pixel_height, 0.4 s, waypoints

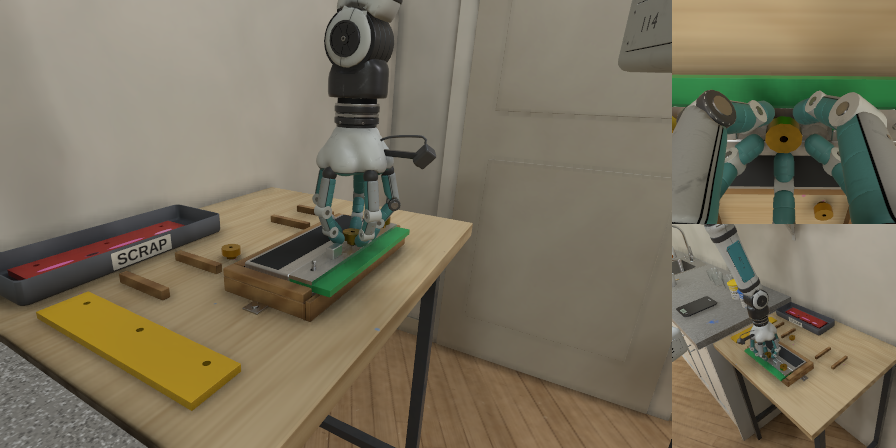R 29 193 542, 0 100 0, -99 0 -10, 36, tips 0 -26 147, 25 -8 147, 16 21 147, -15 21 147, -25 -8 147. Base. Camera 258, 1 32 95, 100 -3 0

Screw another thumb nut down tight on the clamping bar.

R351229065500403500499i500500500m500500500r500500500l500500500
